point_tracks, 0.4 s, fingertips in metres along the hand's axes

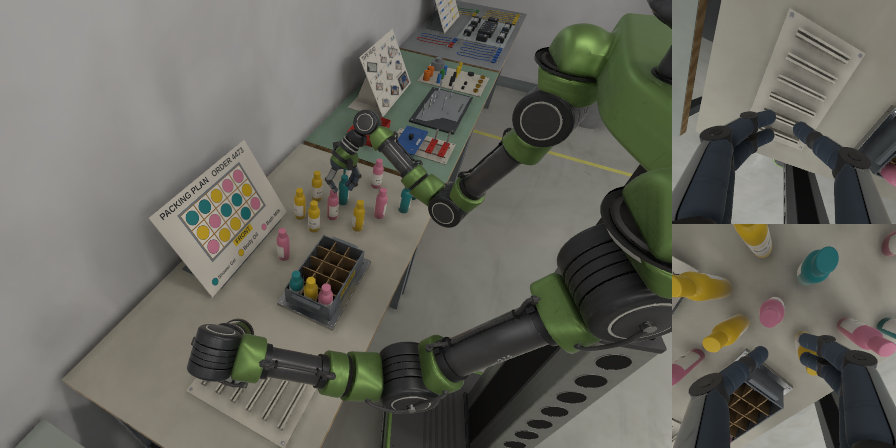R 21 -125 1319, -4 70 71, 90 -28 32, 34, tips 0 -26 146, 12 25 147, -12 25 147. L -203 316 865, -5 70 72, 12 -71 70, 19, tips 0 19 145, 12 -17 147, -12 -18 147. Base. Camera 1018, 4 -70 -71
0: (343.4, 155.8, 1.233)
1: (334.1, 187.5, 1.310)
2: (348.7, 183.4, 1.327)
3 thumb: (0.000, -0.026, 0.146)
4 index: (0.012, 0.025, 0.147)
5 middle: (-0.012, 0.025, 0.147)
10: (234.5, 341.6, 0.779)
11: (244.4, 359.6, 0.879)
12: (239.4, 377.0, 0.851)
13 thumb: (0.000, 0.019, 0.145)
14 index: (0.012, -0.017, 0.147)
15 middle: (-0.012, -0.018, 0.147)
base: (0.000, 0.000, 0.000)

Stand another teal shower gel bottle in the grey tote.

0: (346.5, 140.9, 1.306)
1: (337.2, 171.6, 1.383)
2: (351.1, 168.2, 1.400)
4 index: (0.012, 0.024, 0.147)
5 middle: (-0.012, 0.024, 0.147)
10: (234.6, 341.6, 0.779)
11: (244.5, 359.6, 0.879)
12: (239.4, 376.9, 0.852)
15 middle: (-0.012, -0.017, 0.147)
